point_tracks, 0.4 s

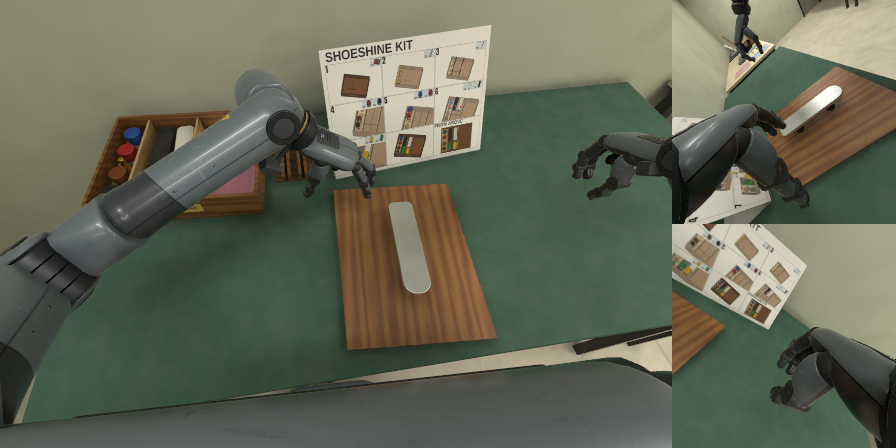R 462 -76 580, 0 52 85, -2 -85 52, 29, tips 17 24 123, 26 70 124, 6 69 124, -13 40 67. L 3 -66 610, 0 52 85, -100 7 -4, 96, tips 17 10 123, 29 -103 124, 6 -103 125, -13 -41 66. Base. Head -6 58. Camera 660, 0 -53 -85
0: (643.0, 130.4, 0.478)
1: (594.8, 192.0, 0.568)
2: (583.1, 170.8, 0.593)
3: (0.017, 0.024, 0.123)
4: (0.026, 0.070, 0.124)
5: (0.006, 0.069, 0.124)
6: (-0.013, 0.040, 0.067)
10: (337.0, 142.3, 0.507)
11: (306.4, 190.4, 0.608)
12: (366.9, 186.7, 0.612)
13: (0.017, 0.010, 0.123)
14: (0.029, -0.103, 0.124)
15: (0.006, -0.103, 0.125)
16: (-0.013, -0.041, 0.066)
base: (0.000, 0.000, 0.000)
head: (-0.099, 1.018)

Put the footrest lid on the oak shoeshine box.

0: (643.0, 130.5, 0.478)
1: (594.7, 191.9, 0.568)
2: (583.1, 170.9, 0.593)
10: (382.9, 161.8, 0.504)
11: (344.7, 206.8, 0.605)
12: (405.2, 202.9, 0.609)
13: (0.017, 0.011, 0.123)
14: (0.029, -0.104, 0.124)
15: (0.006, -0.104, 0.125)
head: (-0.096, 1.018)
